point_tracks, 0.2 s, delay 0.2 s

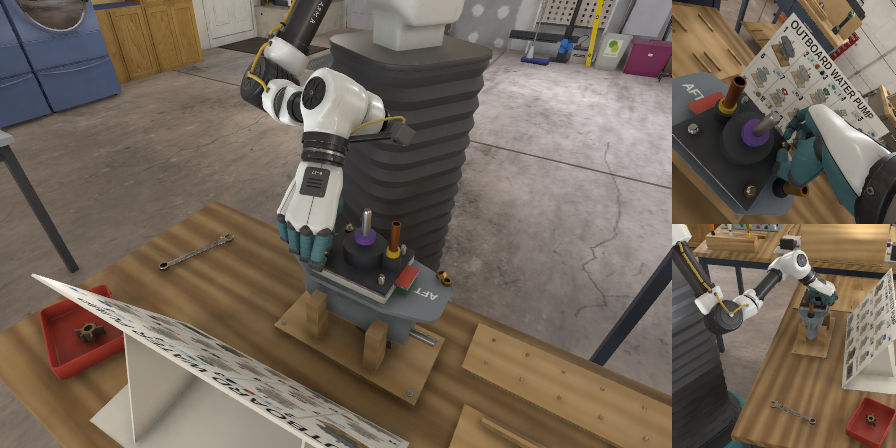R -20 51 543, -2 79 61, -25 59 -77, 6, tips 17 31 106, 19 61 107, 7 43 72, -10 40 65, -21 40 58. Base. Camera 562, 1 -79 -61
0: (320.8, 188.1, 0.470)
1: (323.5, 252.1, 0.554)
2: (318.5, 264.0, 0.533)
3: (0.017, 0.031, 0.106)
4: (0.019, 0.061, 0.107)
5: (0.007, 0.043, 0.072)
6: (-0.010, 0.040, 0.065)
7: (-0.021, 0.040, 0.058)
base: (0.000, 0.000, 0.000)

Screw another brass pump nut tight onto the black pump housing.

0: (319.8, 187.2, 0.471)
1: (320.6, 252.1, 0.552)
2: (321.5, 262.3, 0.535)
3: (0.017, 0.033, 0.106)
4: (0.018, 0.059, 0.107)
5: (0.007, 0.043, 0.074)
6: (-0.010, 0.040, 0.066)
7: (-0.021, 0.040, 0.059)
